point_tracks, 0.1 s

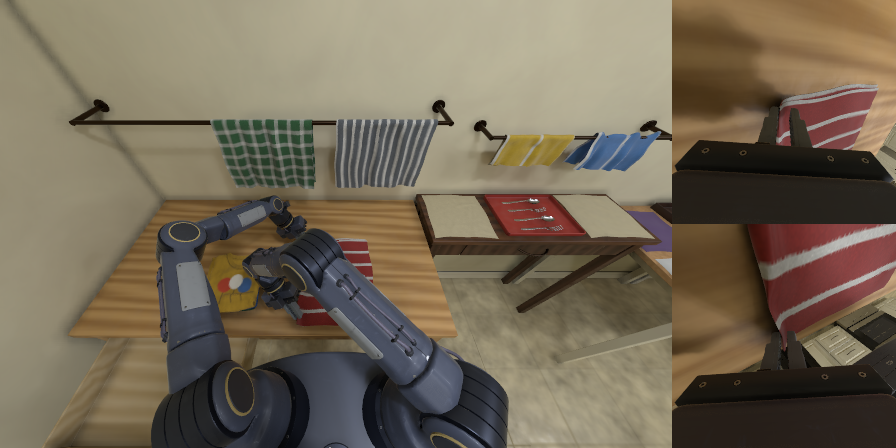R -128 296 734, 44 82 37, 88 -31 -35, 8. L -127 68 935, 47 58 67, 89 -30 -35, 15. Base. Head 0 49. Camera 1596, 0 -66 -75
0: (276.4, 287.3, 0.689)
1: (292.3, 314.2, 0.739)
2: (299.4, 312.7, 0.729)
10: (287.0, 222.5, 0.855)
11: (308.0, 238.1, 0.929)
12: (301.1, 240.4, 0.941)
base: (0.000, 0.000, 0.000)
head: (0.000, 0.851)

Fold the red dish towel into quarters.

0: (276.3, 287.3, 0.689)
1: (291.6, 314.3, 0.740)
2: (300.2, 312.5, 0.728)
10: (286.9, 222.3, 0.855)
11: (308.0, 237.9, 0.928)
12: (301.0, 240.3, 0.941)
head: (-0.002, 0.851)
